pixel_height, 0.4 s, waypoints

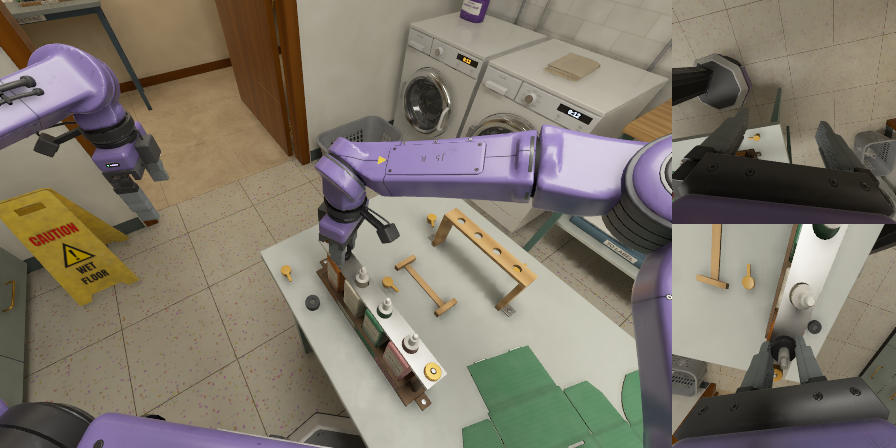R 14 491 326, -1 100 0, -50 0 -86, 32. L -342 394 389, 0 100 0, -18 0 98, 93. Base. Camera 649, 0 78 62, 100 0 0

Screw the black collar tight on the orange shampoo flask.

R342249158500500499510 L153192256 B500500500
